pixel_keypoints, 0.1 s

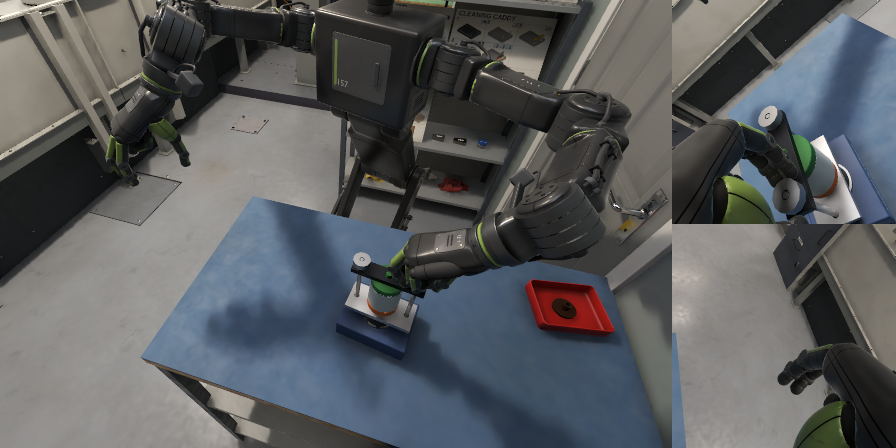R -320 -100 581, -2 67 74, -85 38 -37, 75, tips 15 2 125, 24 92 126, 6 91 126, -10 40 66, -22 39 59. L 138 91 518, -2 68 74, 95 25 -20, 31, tips 15 -24 124, 24 -69 125, 6 -71 126, -10 -43 56, -22 -42 51. Base. Camera 639, 2 -67 -74

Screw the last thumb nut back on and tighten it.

R292323501348405499297428503t500500500i500500500m500501500r500500500l500500500 L603508502601579517567584485t500503500i500496500m500497500r500502506l500501503 B500500500
